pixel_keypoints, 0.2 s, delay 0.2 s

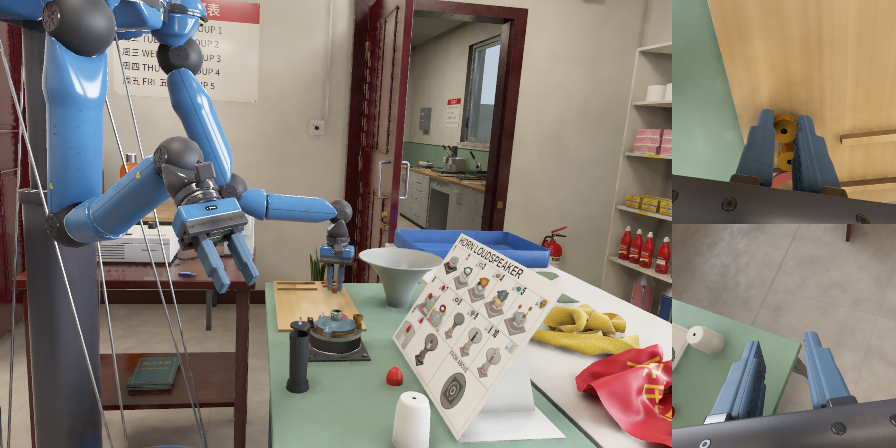R -143 77 740, 48 80 -37, -77 18 -61, 35. L -3 185 1547, -6 98 18, -99 -8 14, 19. Base. Camera 493, 5 -98 -18

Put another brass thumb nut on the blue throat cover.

R368480500 L500519480494578480504579482 B500500500
